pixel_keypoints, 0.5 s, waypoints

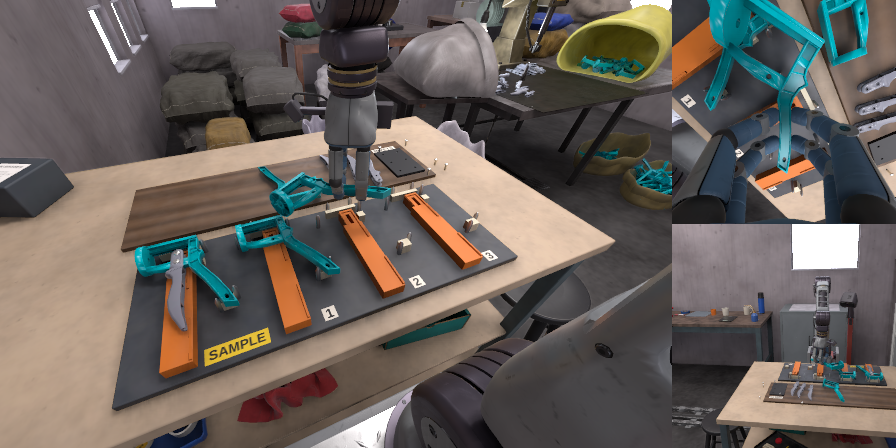R 24 -59 441, 3 73 69, 12 -69 72, 9, tips 18 -11 146, 18 14 146, -18 13 146, -18 -12 146. Base. Head -22 42. Camera 359, 0 -74 -68

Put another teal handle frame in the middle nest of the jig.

R550346469539463480544453464t500513494i500481492m500480491r500519491 B500500500
